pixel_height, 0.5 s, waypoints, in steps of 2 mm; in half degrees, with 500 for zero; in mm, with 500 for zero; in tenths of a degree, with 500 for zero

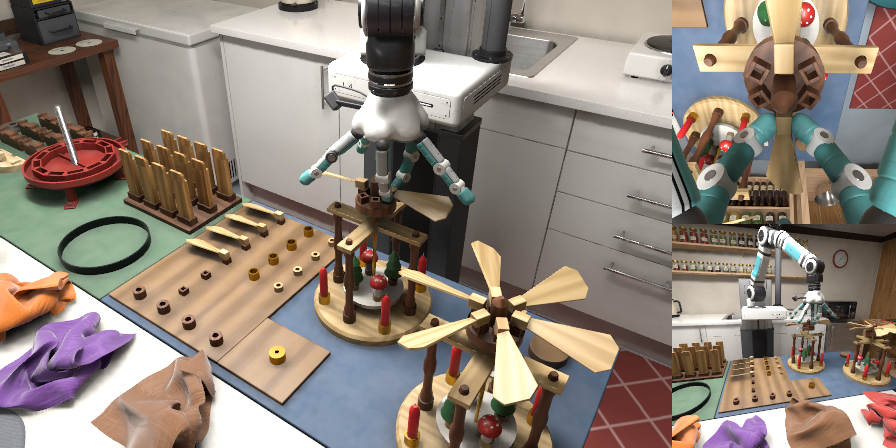R 72 420 700, 3 100 -3, 100 -3 1, 157, tips 0 -124 123, 112 -36 129, 7 9 148, -72 99 125, -11 -4 148. Base. Camera 1509, -1 57 82, 100 2 0

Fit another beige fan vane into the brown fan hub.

R389186545500500500501t500503502i500500500m505507499r500500500l492498499
